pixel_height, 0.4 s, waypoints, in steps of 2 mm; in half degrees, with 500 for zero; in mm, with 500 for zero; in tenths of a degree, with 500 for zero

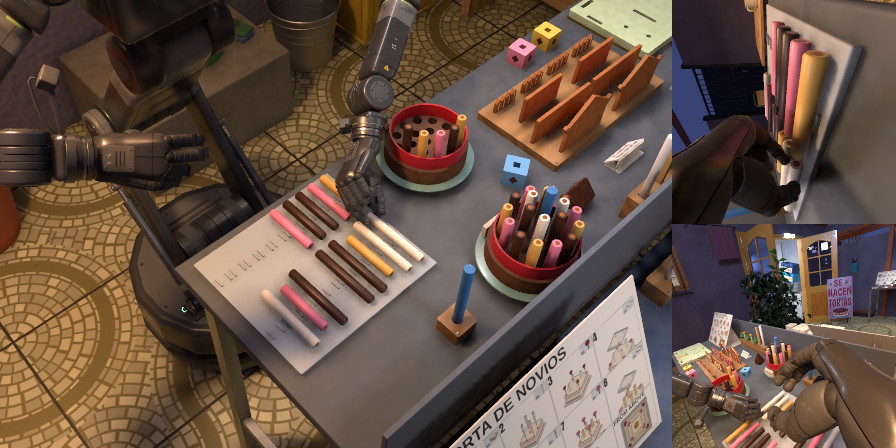R -215 776 748, 47 61 64, 88 -28 -37, 24, tips 15 27 124, 23 66 126, 7 66 125, -10 40 66, -21 39 60. L 66 1103 885, 46 63 -62, 76 8 65, 11, tips 15 -28 124, 15 -66 125, 7 -44 74, -10 -41 66, -21 -39 60. Base. Camera 1932, 0 79 62, 100 0 0

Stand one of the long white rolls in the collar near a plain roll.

R186144578500500500500t500500500i500500500m500499500l500500500 L372214413500500500498t500498500i501503500m500500500r500500500l500500500 B500500500
